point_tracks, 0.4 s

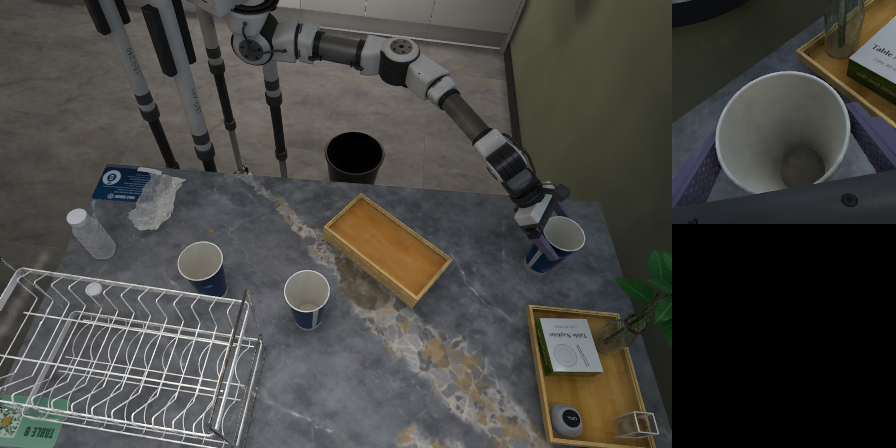R 501 31 984, 65 71 27, -56 69 -46, 99. Base. Camera 1704, 4 -54 -84
0: (530.6, 197.9, 0.951)
1: (567.4, 218.7, 1.011)
2: (549.9, 256.0, 0.956)
base: (0.000, 0.000, 0.000)

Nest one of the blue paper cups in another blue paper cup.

0: (530.5, 198.0, 0.952)
1: (567.1, 219.4, 1.010)
2: (550.2, 255.4, 0.958)
